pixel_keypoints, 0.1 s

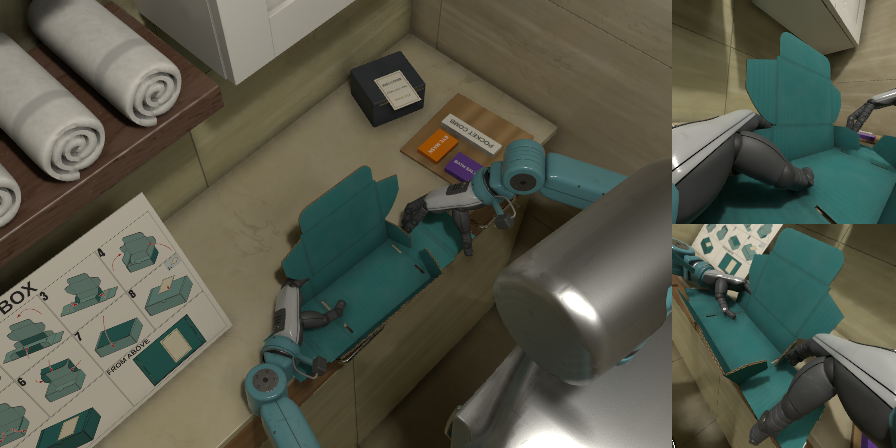R 183 27 1284, -8 74 67, -91 -32 25, 96, tips 16 -12 123, 20 107 124, 5 106 126. L -15 120 1270, 67 -23 70, 44 89 -12, 47, tips 30 -16 122, 21 -78 125, 4 -78 126. Base. Camera 2010, -4 -53 -84

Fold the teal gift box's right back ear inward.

R596461488620543497558520493t500501500i501499500m500500500 L445637509501636509483577510t481512499i501502500m500500500 B500500500
